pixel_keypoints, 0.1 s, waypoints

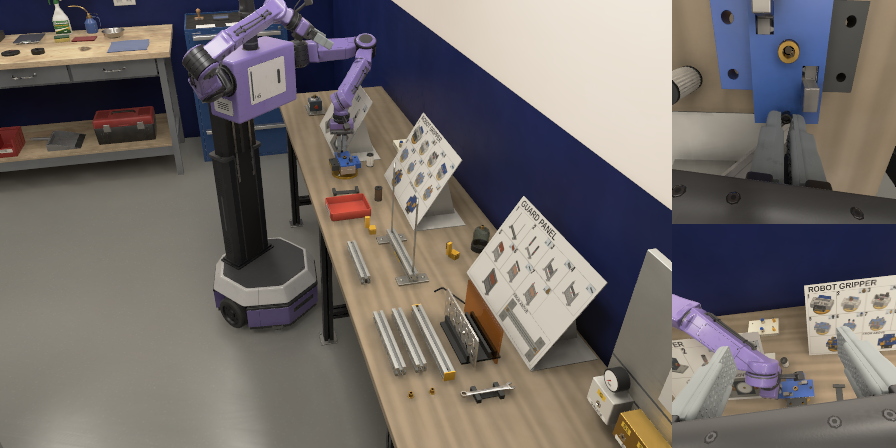R -40 -655 2077, 80 34 50, 28 52 -81, 94. L 24 -317 2426, 2 84 55, -100 4 -3, 9. Base. Camera 1138, -2 -84 -54

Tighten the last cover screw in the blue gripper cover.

R460200500484220500492232500 L505345500504385501508386498 B500500500
